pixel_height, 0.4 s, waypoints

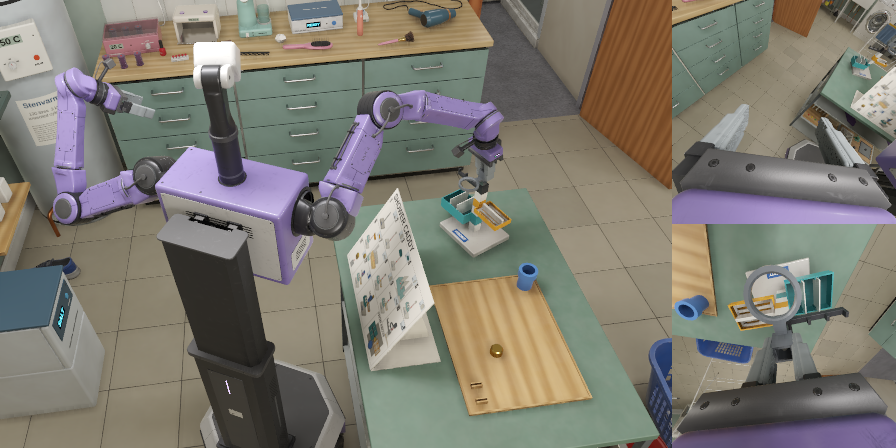R 408 1164 1372, 15 98 9, -52 0 86, 25. L -601 1000 1517, 69 62 39, 56 -10 -82, 94. Base. Camera 1419, -2 70 71, 100 3 0

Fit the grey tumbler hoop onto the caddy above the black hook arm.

R483178232500500500490 L143106419 B500500500
